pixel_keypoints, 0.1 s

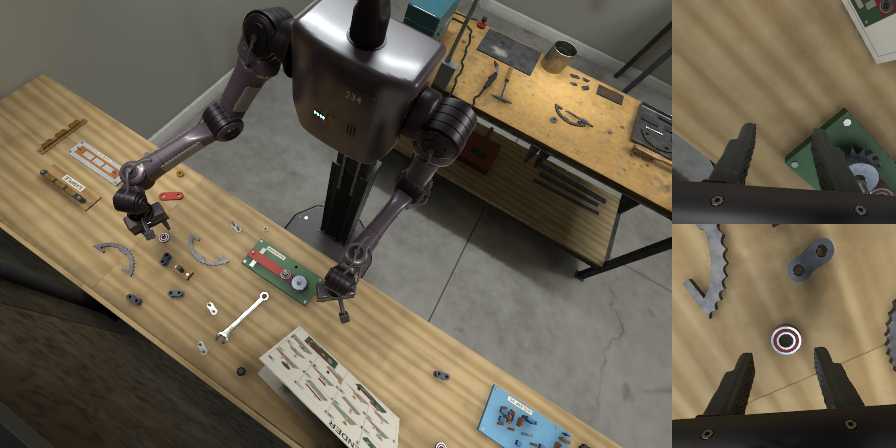R -598 23 1127, -11 41 90, -81 49 -32, 51. L -13 235 1067, -11 41 90, -98 8 -16, 47. Base. Camera 1967, 11 -42 -90

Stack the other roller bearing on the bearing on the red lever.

R311489523334505521314519521 L499595500485610500505606500 B500500500
